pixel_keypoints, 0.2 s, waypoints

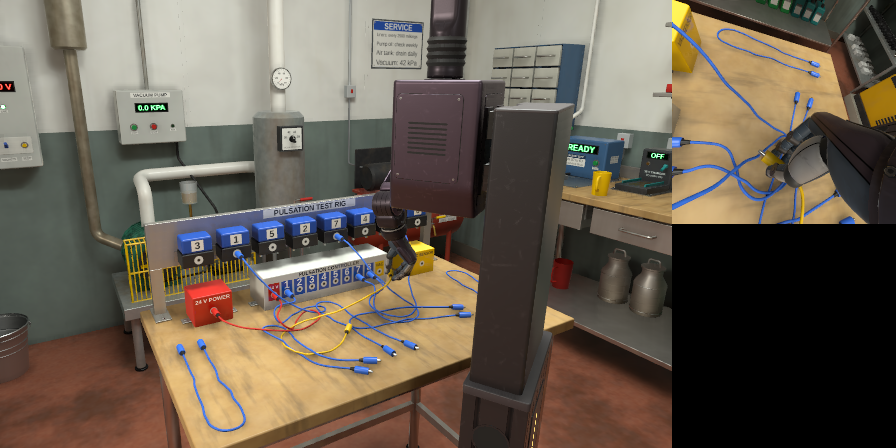R 153 130 1279, -37 83 42, 92 39 4, 8, tips 15 23 105, 20 44 106, 3 44 106, -10 40 103, -23 40 92. Base. Camera 1414, 0 -96 -28

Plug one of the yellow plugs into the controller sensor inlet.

R586508529563563516569566520t500524492i497488495m501493497r500499499l500500500 B500500500
